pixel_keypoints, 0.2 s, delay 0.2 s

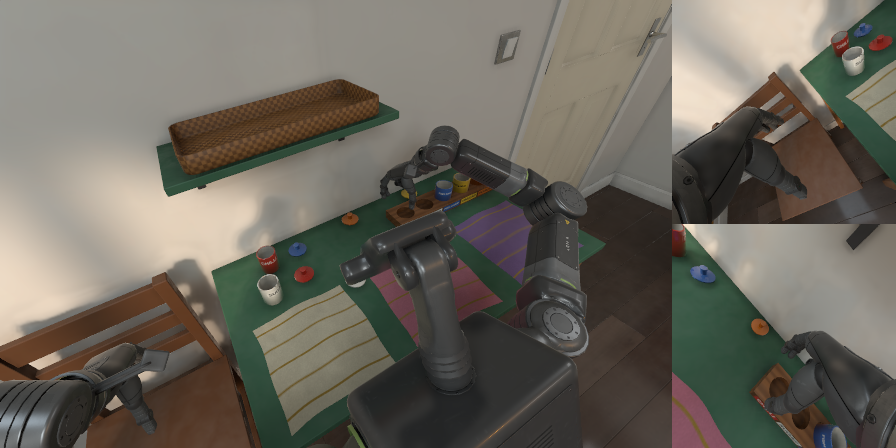R 183 -73 887, 10 75 66, -71 -41 57, 76, tips 15 1 124, 23 92 125, 6 92 125, -10 40 66, -21 39 59. L -306 269 490, 10 75 66, 48 54 -69, 96, tips 15 12 123, 21 -106 124, 4 -106 125, -13 -107 122, -28 -104 102. Base. Camera 1416, -10 -75 -66

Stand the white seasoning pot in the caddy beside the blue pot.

R535429457548491464523474458t500500500i500500500m500500500r500500500l500500500 L267694500 B500500500
